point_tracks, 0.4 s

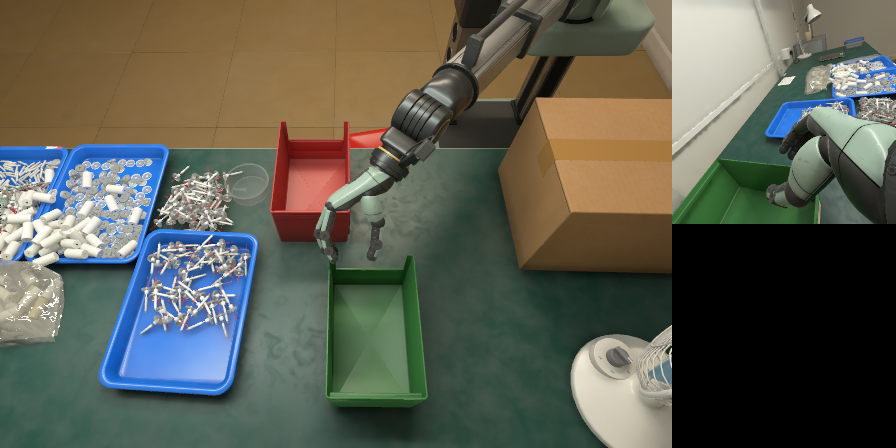R 26 46 640, 3 98 18, -100 3 4, 44, tips 15 17 124, 21 76 125, 4 76 125, -12 77 122. Camera 759, -1 -51 -86
0: (349.1, 176.4, 0.618)
1: (371.4, 251.7, 0.639)
2: (330.9, 252.6, 0.641)
3: (0.015, 0.017, 0.124)
4: (0.021, 0.076, 0.125)
5: (0.004, 0.076, 0.125)
6: (-0.012, 0.077, 0.122)

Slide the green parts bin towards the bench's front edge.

0: (327.4, 196.9, 0.608)
1: (347.5, 274.0, 0.627)
2: (306.1, 273.3, 0.628)
